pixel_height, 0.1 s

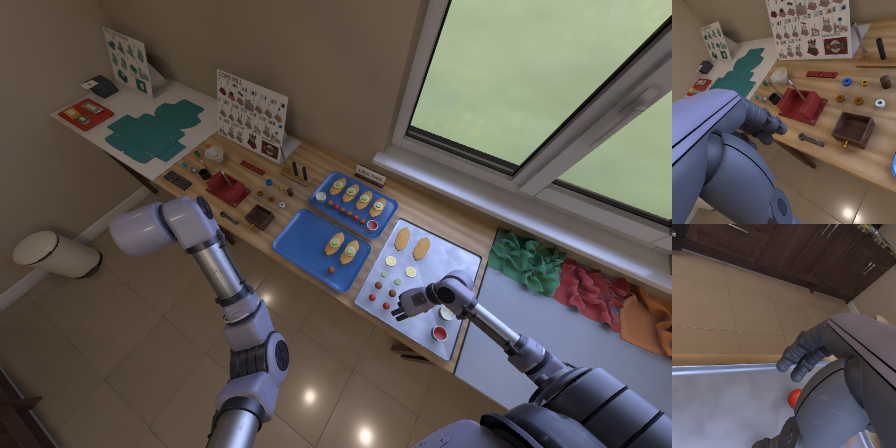R 254 843 111, 0 100 0, -95 0 -32, 66, tips 15 6 124, 24 88 126, 5 87 125, -11 40 66, -27 37 59. L -340 523 270, 0 100 0, 42 0 -91, 96, tips 15 12 123, 26 -105 124, 5 -106 125, -16 -106 122, -40 -102 103. Base. Camera 913, 0 88 48, 100 0 0

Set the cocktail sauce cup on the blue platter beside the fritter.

R421319068500498500500t500500500i500501500m500500500r500500500l500500500 L206229390500500500500
